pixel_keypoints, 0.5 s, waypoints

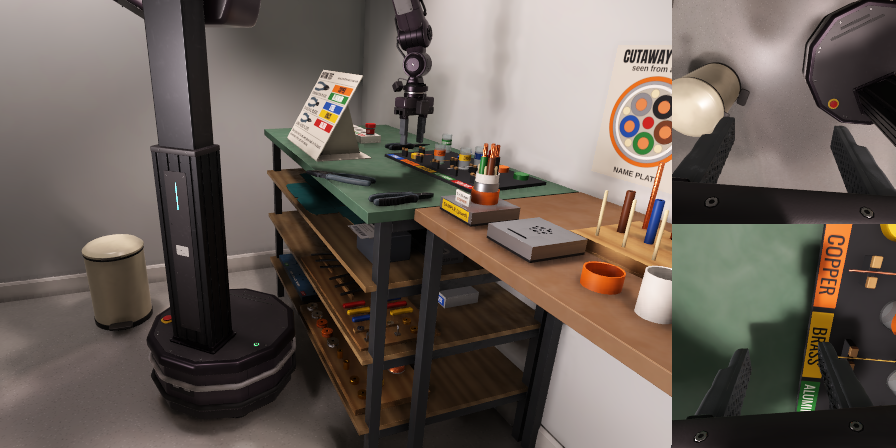R 222 -248 1359, -2 94 35, 83 -18 52, 52. L -565 -436 1729, -2 94 35, 60 29 -74, 75. Base. Camera 1187, 2 -94 -35

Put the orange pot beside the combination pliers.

R610307538596368543616367531 L346274500 B500500500
